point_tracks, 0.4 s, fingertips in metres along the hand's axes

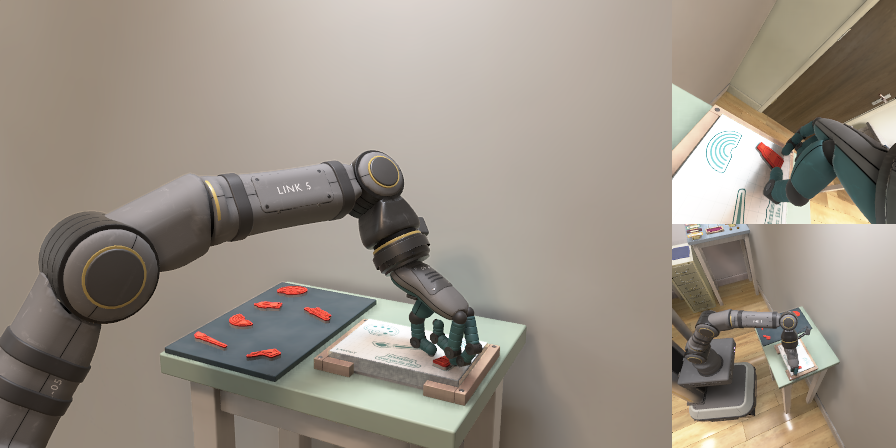R 119 155 776, 1 96 27, 67 19 -71, 12, tips 14 21 91, 15 54 93, 5 38 53. Base. Camera 378, -1 -97 -26
0: (445.8, 259.4, 0.744)
1: (430.6, 356.5, 0.788)
2: (453.3, 366.2, 0.764)
3 thumb: (0.014, 0.021, 0.091)
4 index: (0.015, 0.054, 0.093)
5 middle: (0.005, 0.038, 0.053)
base: (0.000, 0.000, 0.000)

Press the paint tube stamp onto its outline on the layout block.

0: (445.9, 255.9, 0.743)
1: (430.3, 353.2, 0.787)
2: (453.7, 363.1, 0.763)
3 thumb: (0.014, 0.022, 0.090)
4 index: (0.014, 0.058, 0.092)
5 middle: (0.005, 0.037, 0.060)
